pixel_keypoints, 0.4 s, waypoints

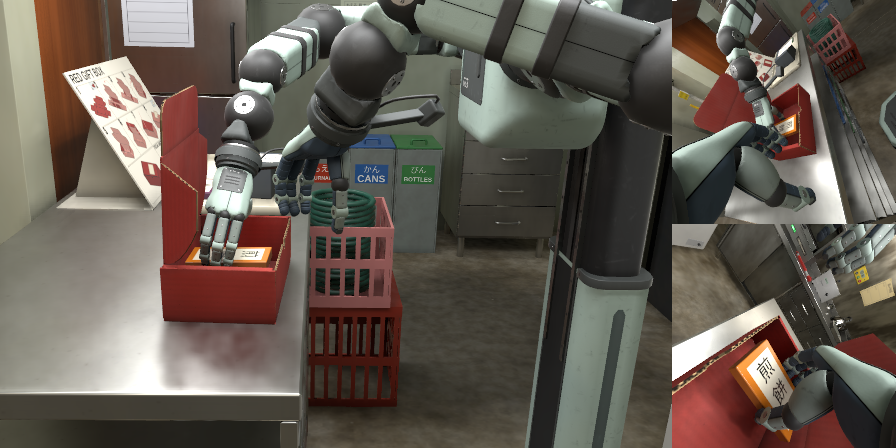R -148 42 911, -20 93 31, -2 31 -95, 52, tips 12 6 105, 18 71 105, 4 71 105, -12 71 102. L -19 -11 746, -3 95 31, 55 28 -79, 62, tips 13 -2 104, 18 -76 105, 3 -77 105, -10 -77 102. Base. Camera 1244, 2 -95 -31

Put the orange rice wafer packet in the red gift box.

R404470514394579506387604522t500521498i500488499m500494499r500497500 L484324501502499500464470501t500500500m500500500r500500500 B500500500
